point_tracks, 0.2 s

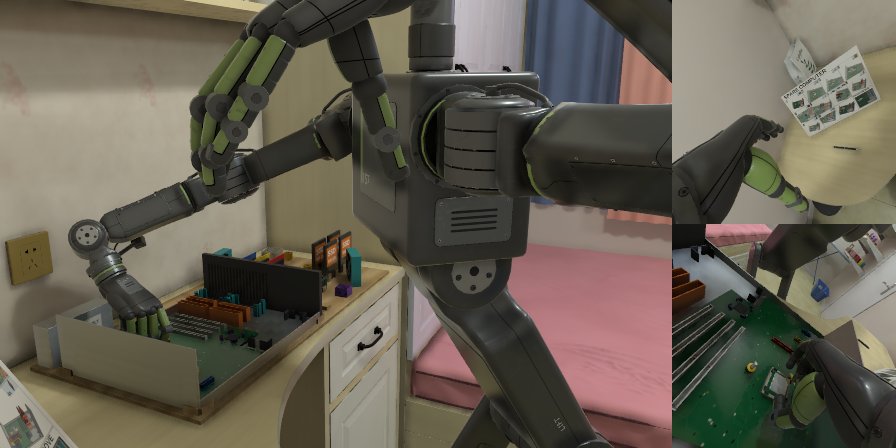R -357 226 1100, 1 97 25, 89 11 -45, 26, tips 16 19 107, 16 76 110, 6 43 75, -10 40 66, -21 39 59. L -18 -36 375, 0 96 26, 97 -7 23, 96, tips 15 12 123, 21 -106 124, 4 -106 125, -13 -107 122, -28 -104 102. Base. Camera 531, -1 -97 -25
0: (139.2, 283.0, 1.070)
1: (136.1, 340.7, 1.111)
2: (154.3, 345.6, 1.090)
3: (0.016, 0.019, 0.107)
4: (0.016, 0.076, 0.110)
5: (0.006, 0.043, 0.075)
6: (-0.010, 0.040, 0.066)
7: (-0.021, 0.039, 0.059)
10: (304.0, -36.5, 0.343)
11: (392.8, 162.4, 0.388)
12: (214.8, 170.2, 0.361)
13: (0.015, 0.012, 0.123)
14: (0.021, -0.106, 0.124)
15: (0.004, -0.106, 0.125)
16: (-0.013, -0.107, 0.122)
17: (-0.028, -0.104, 0.102)
base: (0.000, 0.000, 0.000)

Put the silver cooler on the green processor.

0: (139.2, 283.1, 1.070)
1: (130.2, 339.1, 1.118)
2: (160.6, 347.4, 1.083)
3: (0.018, -0.001, 0.123)
4: (0.019, 0.099, 0.125)
5: (0.005, 0.068, 0.115)
10: (304.2, -36.4, 0.343)
11: (392.8, 162.5, 0.388)
12: (214.8, 170.2, 0.361)
